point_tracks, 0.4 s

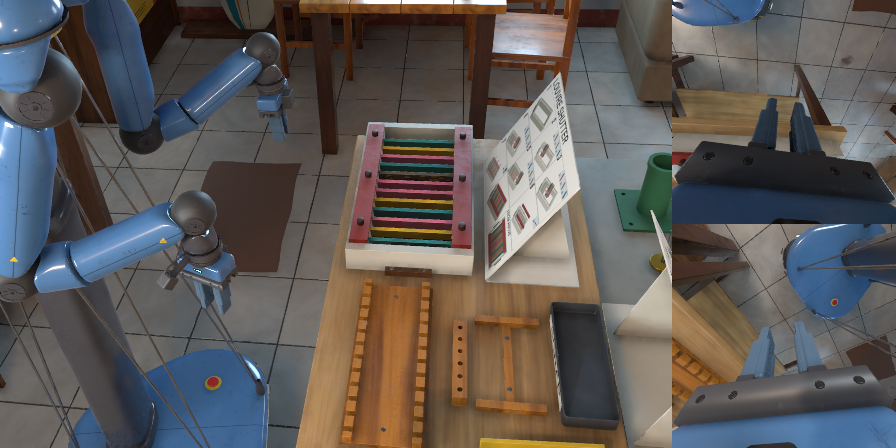R -227 148 1357, 6 75 66, -89 -27 38, 28. L -133 -221 1724, 12 72 68, 22 -69 69, 20. Base. Camera 1118, -6 -75 -66
0: (203.8, 255.5, 1.278)
1: (225.6, 305.0, 1.348)
2: (204.7, 297.1, 1.367)
10: (270.7, 88.7, 1.643)
11: (282.0, 126.3, 1.738)
12: (277.5, 136.2, 1.711)
base: (0.000, 0.000, 0.000)

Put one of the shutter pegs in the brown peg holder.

0: (204.5, 254.9, 1.279)
1: (226.2, 304.5, 1.349)
2: (205.2, 296.6, 1.367)
10: (271.3, 88.7, 1.644)
11: (282.5, 126.2, 1.740)
12: (277.9, 136.2, 1.712)
base: (0.071, 0.034, 0.099)
